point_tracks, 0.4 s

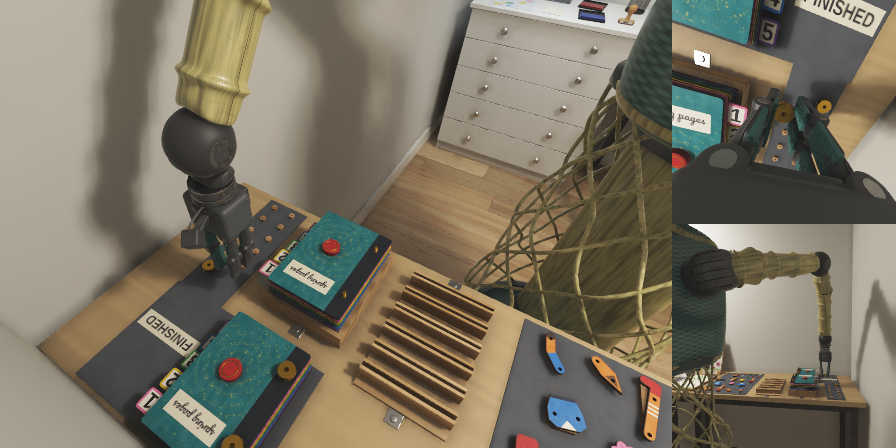R -175 57 614, -3 69 72, -85 -39 34, 22. Base. Camera 1375, 3 -69 -72
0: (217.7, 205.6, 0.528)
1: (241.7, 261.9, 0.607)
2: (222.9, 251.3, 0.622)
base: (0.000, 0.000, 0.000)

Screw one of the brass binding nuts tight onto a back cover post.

0: (268.4, 199.6, 0.474)
1: (285.1, 260.4, 0.556)
2: (268.9, 251.8, 0.567)
